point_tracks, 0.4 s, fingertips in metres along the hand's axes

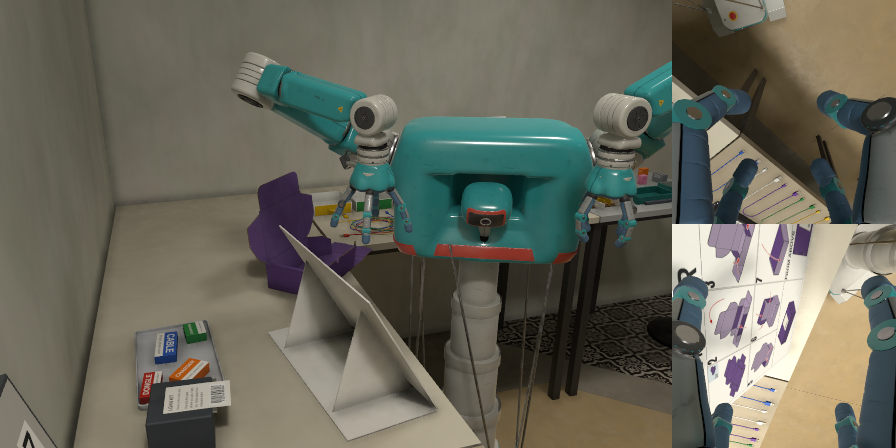R 68 0 1161, 0 93 36, 98 7 -17, 126, tips 0 -73 124, 73 0 123, 0 73 123, -73 0 123. L 483 17 1078, 0 94 34, 94 -12 32, 66, tips 0 40 123, 40 0 124, 0 -40 123, -40 0 123. Base. Camera 1538, -1 -94 -34
0: (371.6, 163.6, 1.117)
1: (333.3, 220.7, 1.173)
2: (407.7, 225.8, 1.148)
3 thumb: (0.000, -0.073, 0.124)
4 index: (0.073, 0.000, 0.123)
5 middle: (0.000, 0.073, 0.123)
6 ring: (-0.073, 0.000, 0.123)
10: (612.1, 168.0, 1.036)
11: (620.3, 229.5, 1.091)
12: (582.6, 235.3, 1.064)
13 thumb: (0.000, 0.040, 0.123)
14 index: (0.040, 0.000, 0.124)
15 middle: (0.000, -0.040, 0.123)
16 ring: (-0.040, 0.000, 0.123)
base: (0.000, 0.000, 0.000)

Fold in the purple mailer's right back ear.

0: (371.1, 163.5, 1.118)
1: (332.8, 220.6, 1.173)
2: (407.1, 225.7, 1.148)
3 thumb: (0.000, -0.073, 0.123)
6 ring: (-0.074, 0.000, 0.123)
10: (612.1, 167.8, 1.037)
11: (620.4, 229.3, 1.092)
12: (582.4, 235.1, 1.064)
16 ring: (-0.039, 0.000, 0.123)
base: (0.008, 0.008, -0.237)
